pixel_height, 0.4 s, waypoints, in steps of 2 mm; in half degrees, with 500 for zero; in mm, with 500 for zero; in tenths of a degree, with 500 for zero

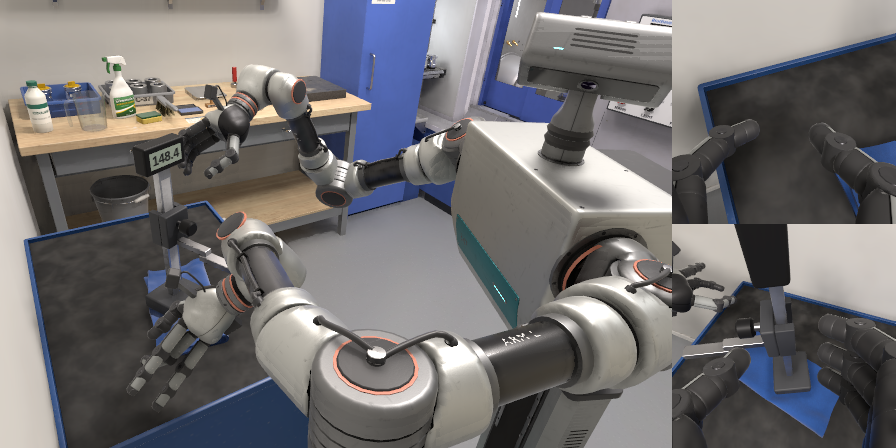R -243 376 825, -43 52 -74, -87 0 50, 51, tips 0 -35 145, 23 34 147, 0 34 147, -23 34 146. L -246 550 521, -80 59 -12, -16 -1 99, 37, tips 0 28 145, 23 -103 129, 0 -26 146, -23 -103 129. Base. Camera 1624, 4 51 86, 100 -7 0

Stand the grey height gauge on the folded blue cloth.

R207159625503500498501t500500500i500500500m500500500r500500500 L153344537t500500500i500500500m500500500r500500500 B500500500
